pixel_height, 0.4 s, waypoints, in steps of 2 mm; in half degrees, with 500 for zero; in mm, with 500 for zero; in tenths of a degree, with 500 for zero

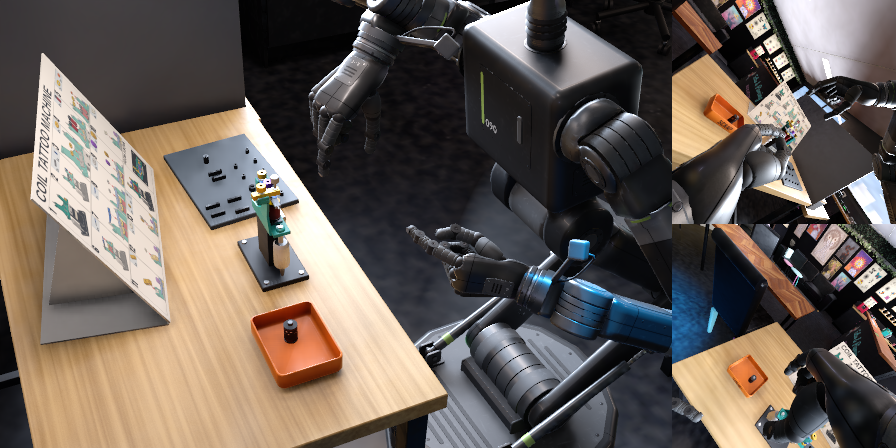R 17 672 1003, -2 100 -2, -73 -3 -68, 49, tips 15 3 124, 15 91 125, 6 43 74, -10 40 66, -22 39 59. L 168 802 1008, -42 -14 90, 90 2 43, 0, tips 33 -78 95, 29 -110 121, 6 -40 64, -10 -38 59, -22 -38 54. Base. Camera 1798, 0 62 78, 100 0 0

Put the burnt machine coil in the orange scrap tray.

done
